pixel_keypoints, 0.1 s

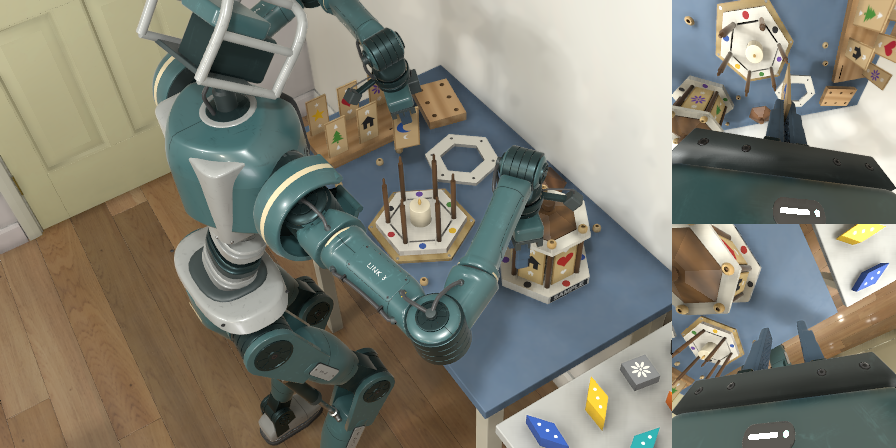R 320 49 1482, 12 66 74, 14 73 -67, 36. L 138 -216 1682, 26 46 85, -18 -84 51, 4. Base. Camera 1413, -12 -66 -74

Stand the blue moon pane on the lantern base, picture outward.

R682471500675522500684558500 L558302472570350473572361475 B500500500
